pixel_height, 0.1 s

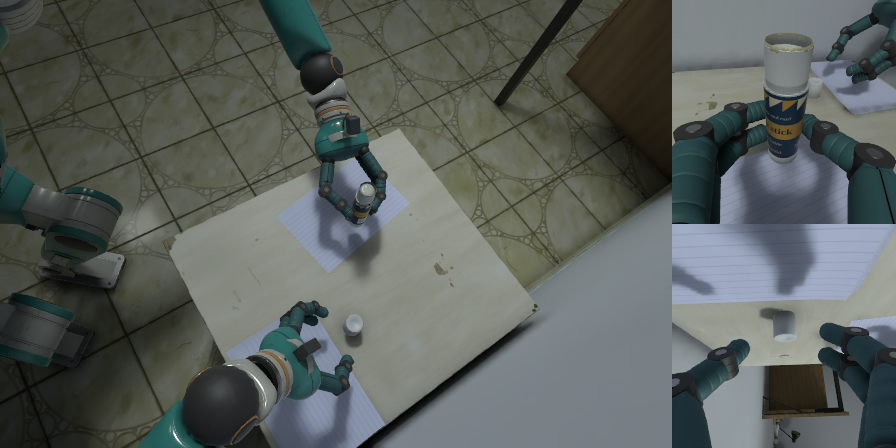R 81 634 97, 55 74 38, -58 0 82, 59, tips 0 -38 145, 12 38 147, -12 38 146. L 127 618 306, 31 27 -91, -95 1 -32, 22, tips 0 20 145, 12 -18 146, -12 -19 145. Camera 697, 13 91 40, 99 -14 0

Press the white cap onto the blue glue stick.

R329339062500500500501t500499500i500500499m500500500 L359207079500500500485t500473487i500521492m500524490
